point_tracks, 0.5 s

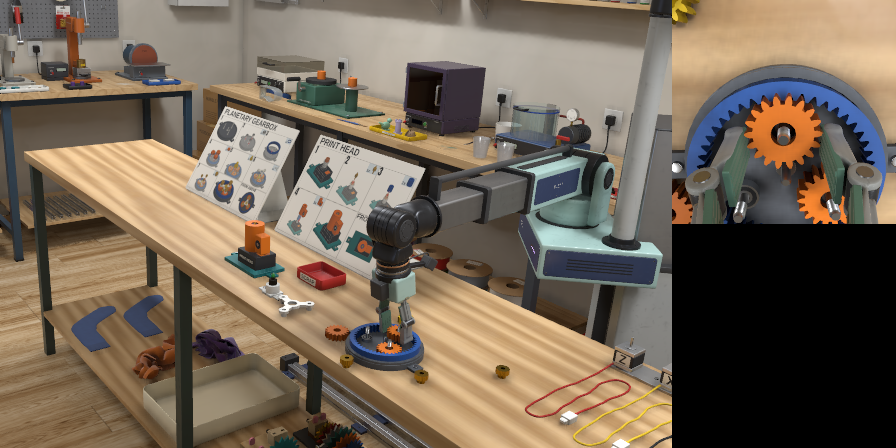R 119 211 1483, 7 91 41, 62 29 -73, 48. Base. Camera 707, 5 -95 -32
0: (392.5, 276.3, 1.434)
1: (383.3, 322.9, 1.508)
2: (406.5, 336.2, 1.458)
base: (0.000, 0.000, 0.000)

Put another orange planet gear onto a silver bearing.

0: (392.2, 280.2, 1.436)
1: (384.6, 327.4, 1.507)
2: (404.4, 338.9, 1.465)
